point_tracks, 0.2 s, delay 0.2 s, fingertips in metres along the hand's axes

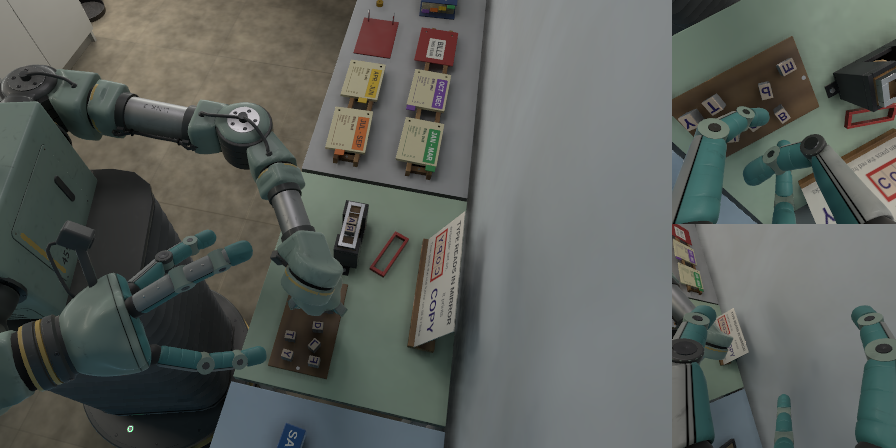R -107 60 466, 86 -31 42, 52 52 -68, 142, tips 0 -82 147, 71 41 147, -71 41 147. L -31 145 922, 2 28 96, 13 -95 28, 38, tips 0 -28 102, 23 -13 147, -23 -13 147. Camera 959, 0 -51 -86
0: (103.0, 330.4, 0.416)
1: (203.7, 238.9, 0.521)
2: (262.4, 337.9, 0.411)
3 thumb: (0.000, -0.082, 0.147)
4 index: (0.071, 0.041, 0.147)
5 middle: (-0.071, 0.041, 0.147)
10: (315.7, 286.0, 0.807)
11: (321.5, 280.9, 0.930)
12: (317.3, 309.8, 0.914)
13 thumb: (0.000, -0.028, 0.102)
14 index: (0.023, -0.013, 0.147)
15 middle: (-0.023, -0.013, 0.147)

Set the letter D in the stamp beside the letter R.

0: (102.9, 330.2, 0.416)
1: (203.6, 238.9, 0.521)
2: (262.3, 337.7, 0.411)
10: (309.8, 305.4, 0.820)
11: (315.4, 302.0, 0.943)
12: (312.0, 330.8, 0.923)
14 index: (0.023, -0.014, 0.147)
